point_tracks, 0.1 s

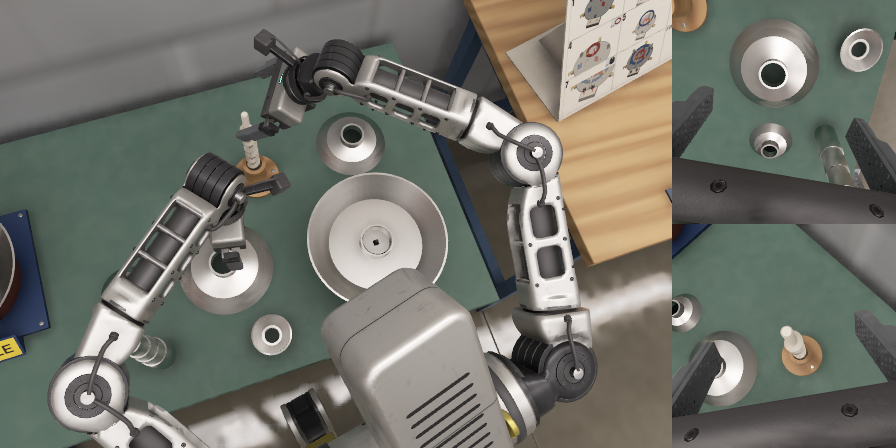R -135 -200 978, -67 8 74, 22 -93 30, 110. L -167 9 959, -5 30 95, 14 95 -29, 110. Base. Camera 1937, 5 -30 -95
0: (298.1, 83.5, 0.889)
1: (242.8, 137.0, 0.959)
2: (263.3, 68.9, 0.998)
10: (222.7, 204.1, 0.844)
11: (235.5, 267.3, 0.940)
12: (228.7, 191.2, 0.977)
base: (0.000, 0.000, 0.000)

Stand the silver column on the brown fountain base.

0: (298.1, 83.6, 0.890)
1: (242.7, 137.0, 0.959)
2: (263.2, 69.0, 0.998)
10: (221.0, 205.9, 0.843)
11: (239.6, 260.8, 0.943)
12: (222.4, 199.7, 0.972)
